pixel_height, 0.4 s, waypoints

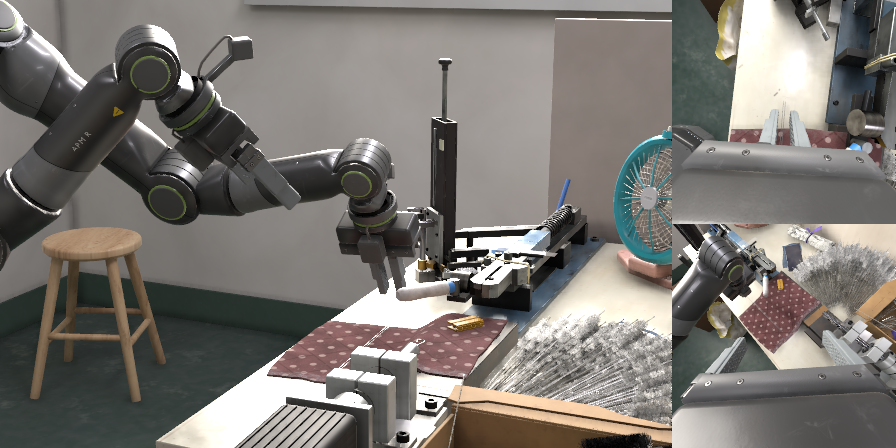R -85 276 1296, 58 73 36, 47 6 -88, 110. L 78 488 1575, 21 91 37, 92 -6 -39, 16. Camera 549, 0 24 97, 100 1 0

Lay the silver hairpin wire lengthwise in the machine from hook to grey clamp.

R265183273500500500500 L394313016
